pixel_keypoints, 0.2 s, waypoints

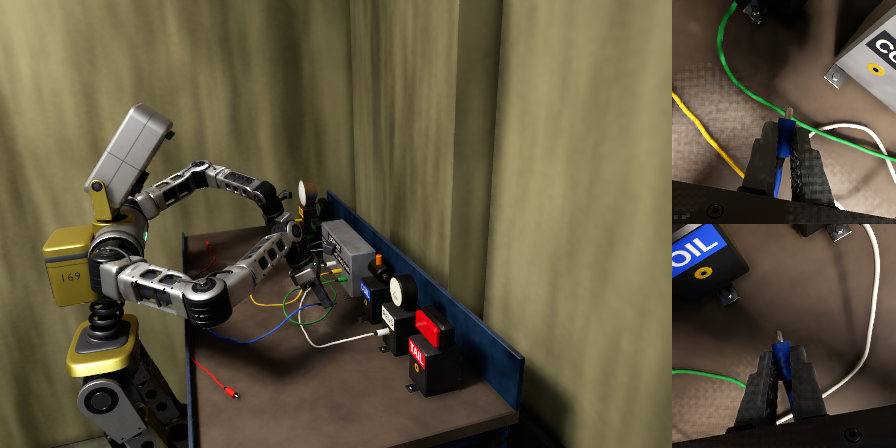R -26 200 1281, 46 84 29, 0 33 -95, 12. L -159 56 1712, 34 75 57, 68 21 -70, 12. Base. Camera 699, -4 -94 -33

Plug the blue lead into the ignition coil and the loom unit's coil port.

R474555515495606514496611524 L445486497462527495459525491 B500500500
